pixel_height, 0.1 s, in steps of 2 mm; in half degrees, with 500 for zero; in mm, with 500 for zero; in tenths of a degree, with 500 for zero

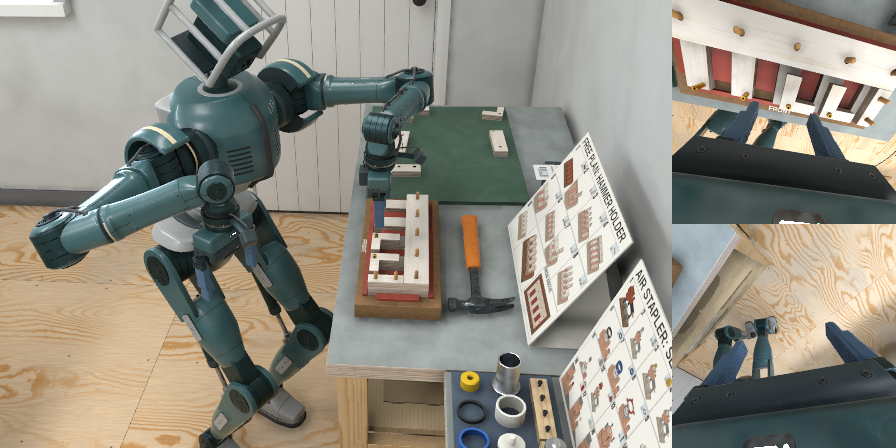R -224 857 1086, 0 100 0, -59 0 -81, 110. L 73 905 1364, 1 100 0, -11 1 -99, 68. Base. Camera 1899, -2 56 83, 100 3 0

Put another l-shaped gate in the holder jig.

R229275521 L386194503500502500500
